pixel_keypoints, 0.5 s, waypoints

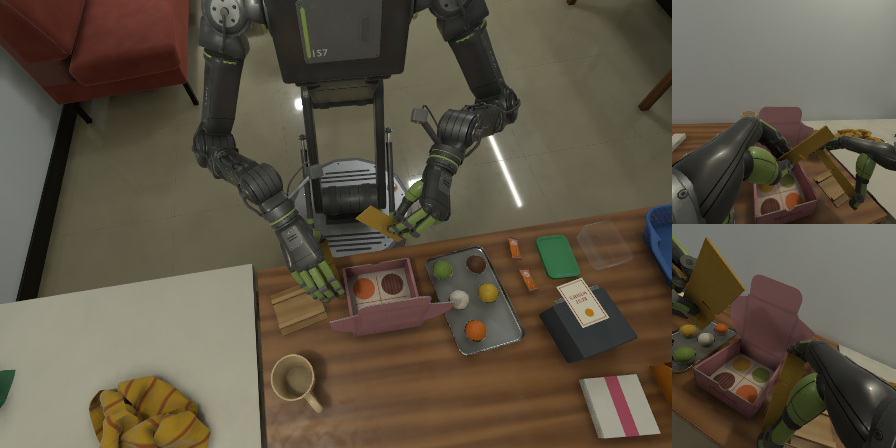R -10 88 796, 47 49 73, 25 72 -64, 96, tips 16 -21 118, 21 115 120, 4 113 121, -13 114 117, -28 105 102. L 114 4 735, -66 61 44, -18 -69 70, 0, tips 15 -42 124, 24 -54 125, 5 -54 125, -10 -43 56, -22 -42 51. Base. Camera 876, -6 -45 -89

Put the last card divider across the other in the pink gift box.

R475503492515510472526573457t498508502i499487505m501497501r500496501l500500500 L594451522547508516550519516t502486495i498506498m500507497r500500500l500500500 B500500500
